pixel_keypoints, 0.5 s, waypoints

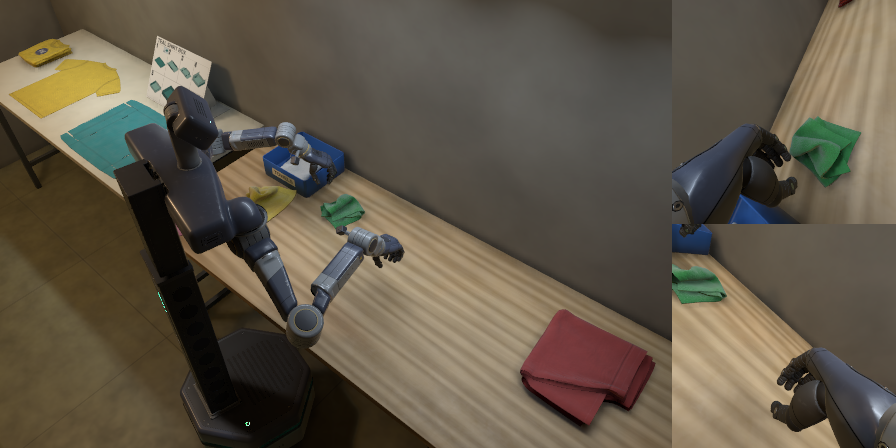R 151 115 1837, 9 69 72, 61 -61 51, 23, tips 15 28 124, 21 66 125, 4 66 126, -13 66 122, -27 68 110. L -47 -160 2157, 7 71 70, -100 9 1, 23, tips 15 -28 124, 21 -66 126, 4 -66 125, -12 -66 122, -28 -68 109. Base. Camera 2305, -6 -72 -69

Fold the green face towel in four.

R545515500542560499551545501t500499500i500500500m500500500r500500500l500500500 L471422497474461499487453499t500500500i500500500m500500500r500500500l500500500 B500500500
